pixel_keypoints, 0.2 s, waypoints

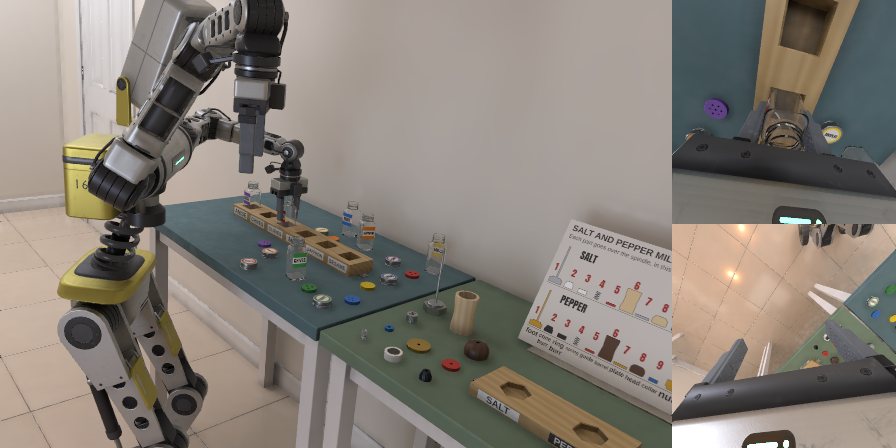R -130 -105 919, -10 94 31, 0 -32 95, 110. L -153 -27 1874, -9 94 32, 75 -14 64, 46. Base. Camera 644, 10 -94 -32

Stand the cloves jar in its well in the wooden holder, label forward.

L453431500461483503440489497
